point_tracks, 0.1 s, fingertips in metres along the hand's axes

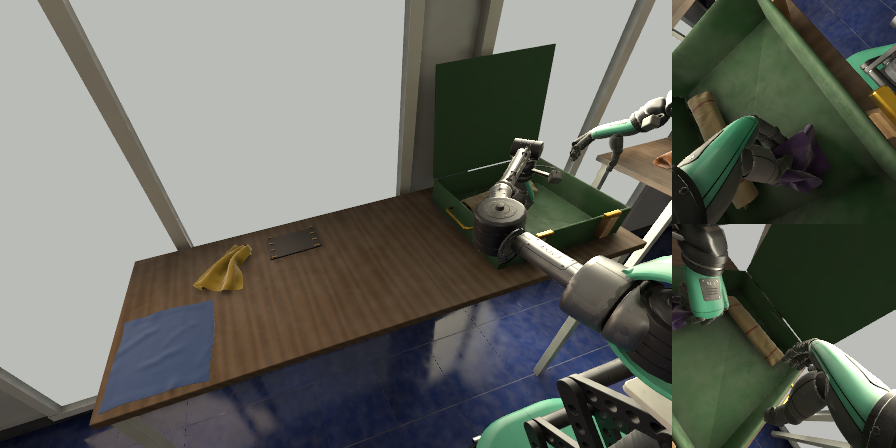R 752 -183 927, 8 76 64, -63 -46 62, 76, tips 15 1 125, 21 92 125, 4 92 125, -12 92 122, -28 94 108. L 516 -15 958, -41 80 44, -85 -17 -50, 0, tips 17 -44 122, 22 -60 126, 4 -59 125, -12 -54 122, -27 -55 109. Base. Camera 700, -8 -77 -63
0: (610.3, 121.2, 0.850)
1: (609.6, 166.5, 0.897)
2: (572.6, 155.5, 0.957)
3 thumb: (0.015, 0.001, 0.125)
4 index: (0.021, 0.092, 0.125)
5 middle: (0.004, 0.092, 0.125)
6 ring: (-0.012, 0.092, 0.122)
7 little: (-0.028, 0.094, 0.108)
10: (531.8, 184.4, 0.906)
11: (502.8, 217.4, 0.953)
12: (506.6, 218.6, 0.963)
13 thumb: (0.017, -0.044, 0.122)
14 index: (0.022, -0.060, 0.126)
15 middle: (0.004, -0.059, 0.125)
16 ring: (-0.012, -0.054, 0.122)
17 little: (-0.027, -0.055, 0.109)
base: (0.000, 0.000, 0.000)

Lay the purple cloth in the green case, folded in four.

0: (610.3, 121.2, 0.850)
1: (609.5, 166.5, 0.897)
2: (572.7, 155.5, 0.956)
6 ring: (-0.012, 0.093, 0.122)
7 little: (-0.027, 0.094, 0.108)
10: (532.4, 185.4, 0.909)
11: (503.8, 218.4, 0.957)
12: (507.7, 219.5, 0.967)
13 thumb: (0.018, -0.064, 0.112)
14 index: (0.021, -0.044, 0.119)
15 middle: (0.004, -0.052, 0.122)
16 ring: (-0.012, -0.053, 0.121)
